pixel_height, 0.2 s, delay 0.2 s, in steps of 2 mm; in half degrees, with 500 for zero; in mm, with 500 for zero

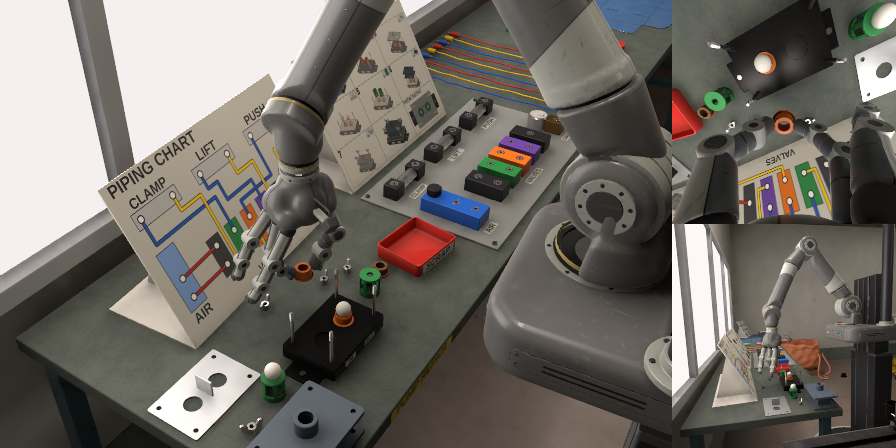R -58 782 937, 0 100 0, -88 0 -47, 23, tips 0 -25 175, 30 102 174, 0 22 178, -30 101 173. Camera 1671, 0 60 80, 100 0 0

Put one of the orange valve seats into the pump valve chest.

R317290447499592499485t500506498i500506495m500492497r500494503
